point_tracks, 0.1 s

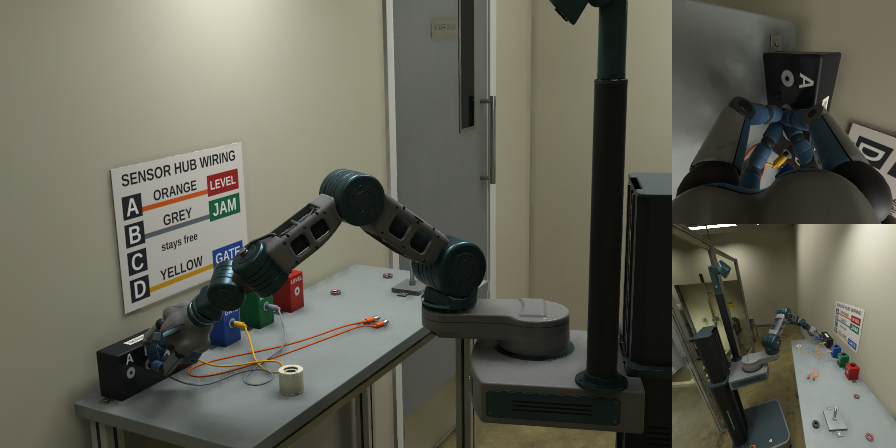R -349 263 1676, -60 58 55, -3 -70 71, 6, tips 0 -15 155, 6 0 156, 0 10 157, -15 0 154. Base. Camera 683, -4 -97 -22
0: (188.5, 325.1, 1.611)
1: (157.0, 362.2, 1.667)
2: (158.5, 351.4, 1.686)
3: (0.000, -0.015, 0.155)
4: (0.006, 0.000, 0.156)
5: (0.000, 0.010, 0.157)
6: (-0.015, 0.000, 0.154)
base: (0.000, 0.000, 0.000)

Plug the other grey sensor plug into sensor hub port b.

0: (188.4, 325.8, 1.611)
1: (156.9, 361.2, 1.670)
2: (158.1, 352.9, 1.684)
3: (0.000, 0.002, 0.144)
4: (-0.021, 0.000, 0.133)
5: (0.000, -0.020, 0.133)
6: (0.012, 0.000, 0.136)
